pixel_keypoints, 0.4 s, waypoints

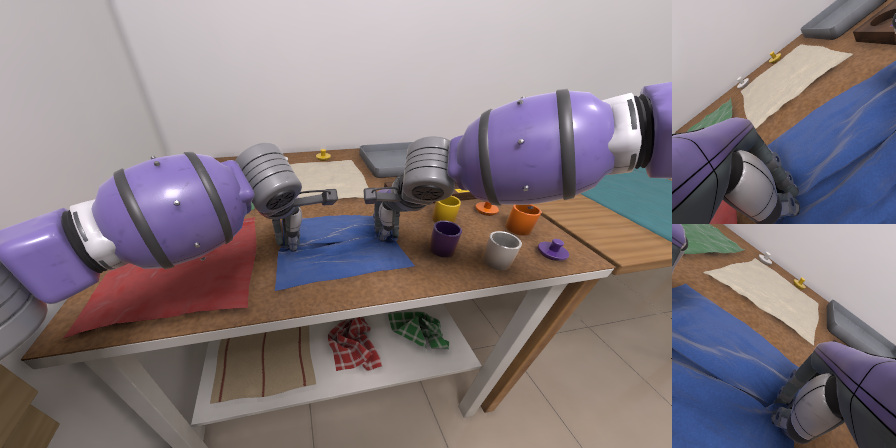R 100 24 571, 0 81 59, -13 -58 80, 0, tips 17 45 122, 21 57 126, 4 49 122, -13 49 121. L -88 33 557, 0 80 60, 13 59 -79, 0, tips 15 -32 125, 21 -44 124, 5 -44 124, -12 -47 122. Base. Head -12 35. Camera 365, 0 -82 -58

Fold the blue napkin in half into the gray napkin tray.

R552442508548527493544509519t498477504i501519502m500530505r498532503 L450448512457530503457519512t501502498i500478503m499476503r498472503
